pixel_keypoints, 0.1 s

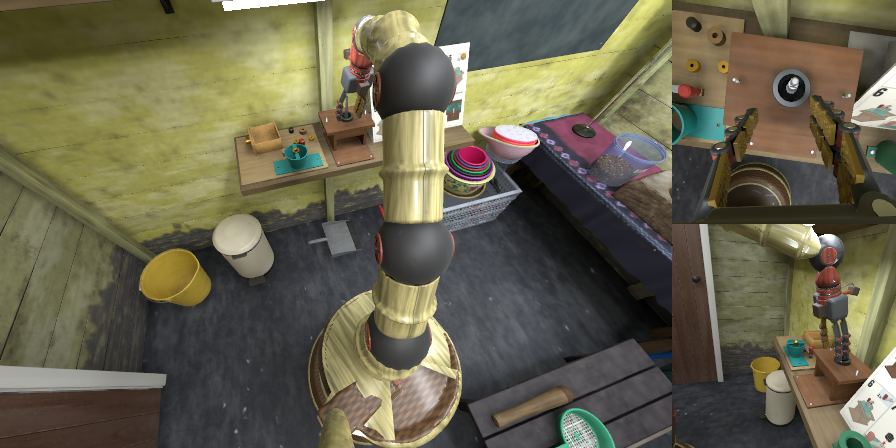R 47 -403 907, -13 30 95, 89 -38 25, 66. Base. Camera 1485, 0 -54 -84

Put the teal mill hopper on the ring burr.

R513307472489349470518333485 B500500500
